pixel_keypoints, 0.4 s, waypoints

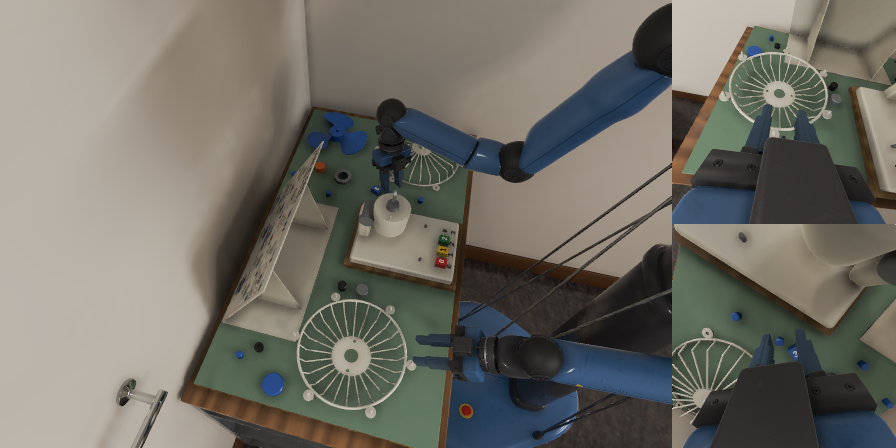R 159 -112 1170, 10 71 70, -89 37 -26, 33. L 178 264 855, -84 11 53, 24 -80 55, 34. Base. Camera 1806, 0 -57 -82

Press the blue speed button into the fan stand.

R538374521547417526536433519 L643692499586669500582706500 B500499500
